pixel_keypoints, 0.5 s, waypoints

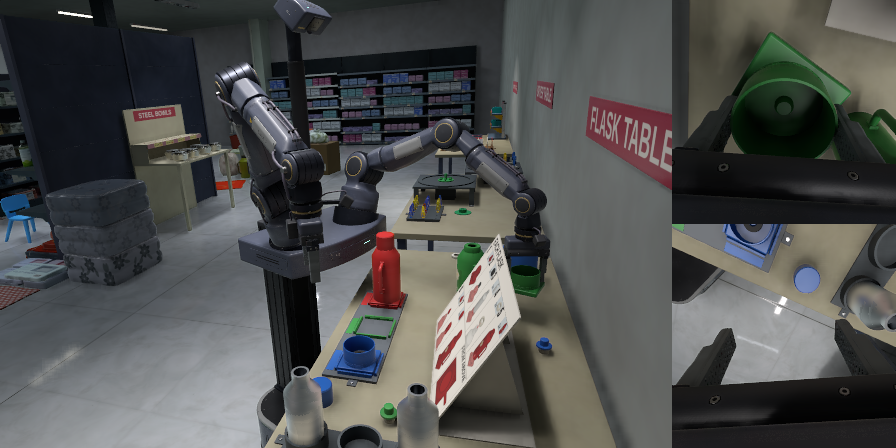R -53 96 972, 7 95 30, 20 28 -94, 90. L 541 153 1272, 7 95 31, -99 2 15, 80. Base. Camera 690, -6 -95 -30

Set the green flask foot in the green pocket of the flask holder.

R470486500 L677419449657484449691483452 B500500500
